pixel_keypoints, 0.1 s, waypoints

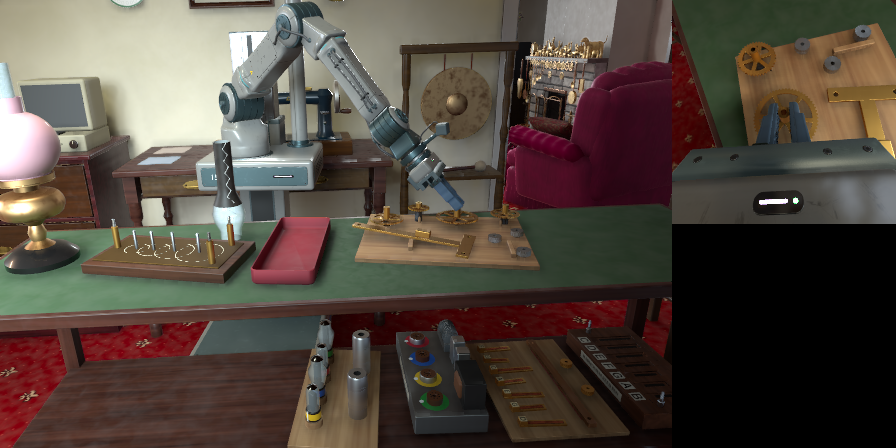R 267 -46 1108, 67 74 2, -33 33 -89, 12. Base. Camera 398, -3 -94 -33

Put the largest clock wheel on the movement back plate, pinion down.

R583390493620449488619452497
